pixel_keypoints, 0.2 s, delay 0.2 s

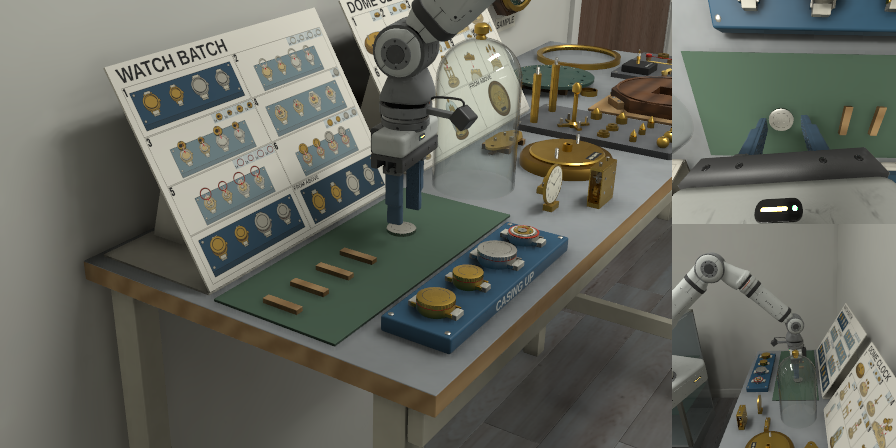R 94 -22 1313, 2 91 41, -50 36 -79, 48. Camera 565, -1 -91 -41

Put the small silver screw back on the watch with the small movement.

R565356508570465510559493506
